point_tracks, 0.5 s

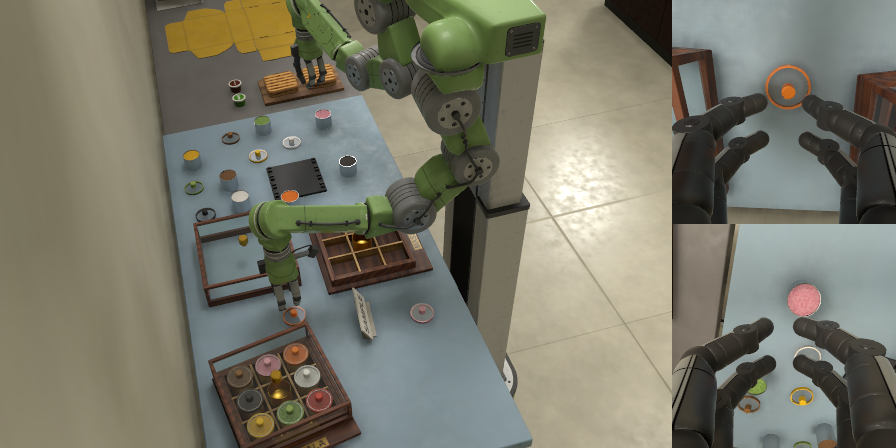R -75 -434 2233, 7 71 70, 56 55 -62, 15, tips 19 -16 147, 18 16 147, -18 15 147, -18 -15 147. L -116 169 1739, 8 71 70, 29 66 -69, 28, tips 19 22 146, 18 -22 147, -18 -21 147, -18 22 146. Base. Camera 1408, -7 -71 -70
0: (306.2, 43.9, 2.149)
1: (306.9, 76.4, 2.244)
2: (313.2, 81.5, 2.222)
3: (0.019, -0.016, 0.147)
4: (0.018, 0.016, 0.147)
5: (-0.018, 0.015, 0.147)
6: (-0.018, -0.015, 0.147)
10: (278.6, 260.7, 1.655)
11: (287.9, 302.4, 1.723)
12: (283.0, 287.7, 1.756)
13: (0.019, 0.022, 0.146)
14: (0.018, -0.022, 0.147)
15: (-0.018, -0.021, 0.147)
16: (-0.018, 0.022, 0.146)
base: (0.000, 0.000, 0.000)

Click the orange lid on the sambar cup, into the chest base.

0: (306.4, 43.8, 2.149)
1: (307.1, 76.3, 2.244)
2: (313.4, 81.4, 2.222)
10: (277.6, 268.7, 1.664)
11: (286.3, 310.1, 1.731)
12: (281.5, 295.5, 1.764)
15: (-0.018, -0.021, 0.146)
